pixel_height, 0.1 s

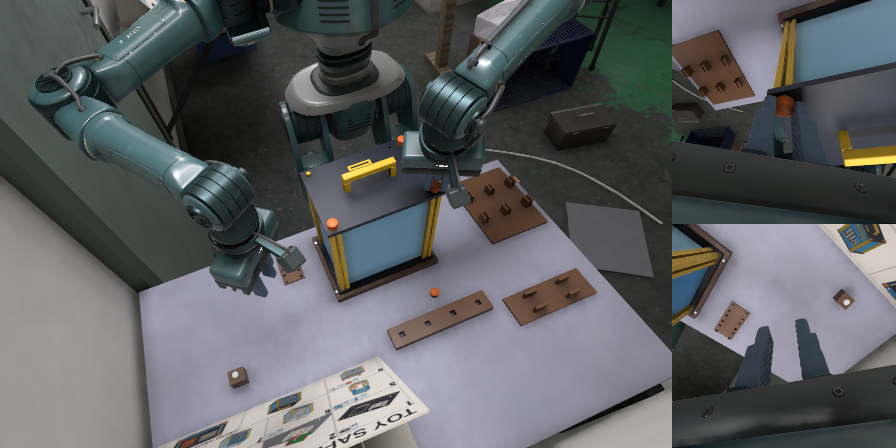R -167 544 287, 0 100 0, -30 0 -95, 24. L 116 514 438, 5 96 26, -99 0 16, 17. Base. Camera 768, -8 81 58, 100 10 0

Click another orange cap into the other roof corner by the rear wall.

R263280224 L435183252500500500515 B500500500
